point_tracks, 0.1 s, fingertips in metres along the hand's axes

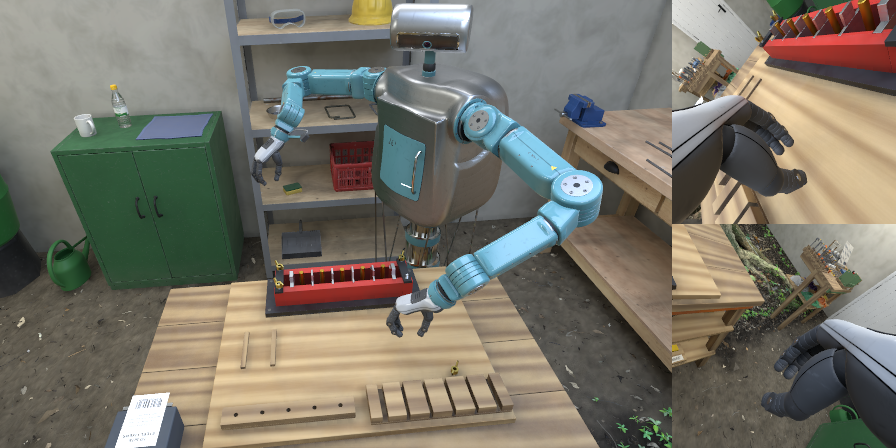R -218 -147 1409, 3 83 56, -86 31 -41, 30, tips 15 24 124, 21 69 125, 4 70 125. L 176 251 1016, 4 84 55, 98 9 -20, 32, tips 15 -23 125, 22 -70 126, 4 -70 126. Base. Camera 1716, -3 -83 -56
0: (264.3, 144.2, 1.341)
1: (275.7, 176.2, 1.419)
2: (261.7, 180.3, 1.398)
3 thumb: (0.015, 0.024, 0.124)
4 index: (0.021, 0.069, 0.125)
5 middle: (0.004, 0.070, 0.125)
10: (412.5, 291.0, 0.950)
11: (420.6, 330.5, 1.010)
12: (398.2, 327.6, 1.021)
13 thumb: (0.015, -0.023, 0.125)
14 index: (0.022, -0.070, 0.126)
15 middle: (0.004, -0.070, 0.126)
base: (0.000, 0.000, 0.000)

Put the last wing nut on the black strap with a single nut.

10: (435.1, 303.4, 0.929)
11: (441.4, 343.9, 0.988)
12: (418.7, 338.1, 1.004)
14 index: (0.021, -0.070, 0.126)
15 middle: (0.004, -0.071, 0.126)
